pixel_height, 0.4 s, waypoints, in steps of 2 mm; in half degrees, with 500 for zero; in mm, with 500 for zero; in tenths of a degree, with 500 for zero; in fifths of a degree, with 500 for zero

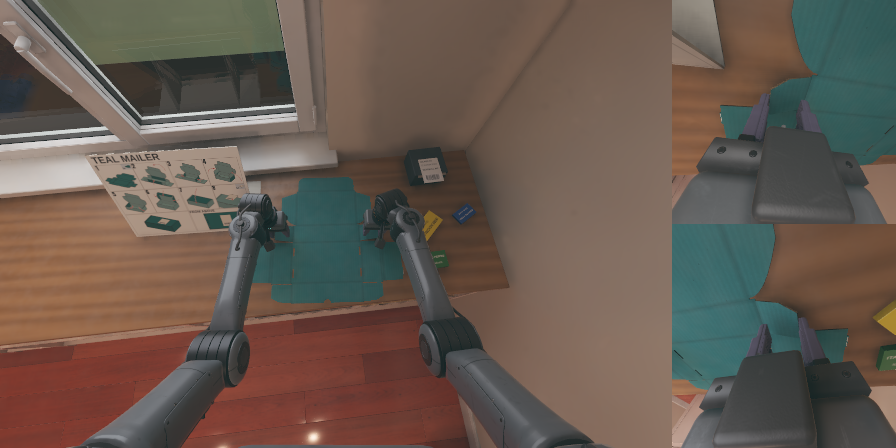R 123 869 314, -11 99 -1, 99 11 2, 41. L -188 868 307, 11 99 0, 99 -11 2, 41. Base. Head 0 69. Camera 1649, 0 93 36, 100 0 0

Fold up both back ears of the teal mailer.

R373232379500500501499 L278234379500500499499 B500500500 E501500
